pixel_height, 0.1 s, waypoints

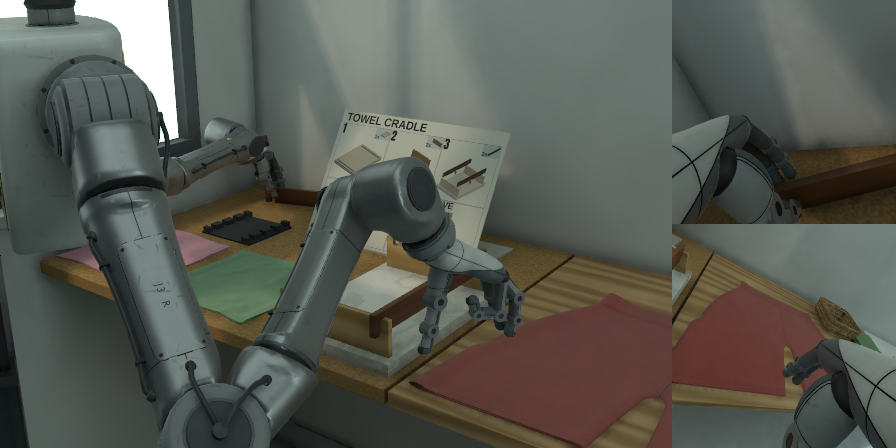R 156 496 991, 0 100 0, 92 0 40, 104, tips 9 -10 133, 26 112 135, 7 113 135, -11 44 72. L -162 636 2093, 35 93 8, -18 15 -97, 22, tips 15 -31 134, 26 -69 135, 7 -70 135, -11 -43 70. Base. Camera 672, -1 33 94, 100 2 0

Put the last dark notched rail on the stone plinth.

R464332175500500500500t500500500i500500500r500500500 L275183049500501500501t500500500i500500500m500500500r500500501 B500500500
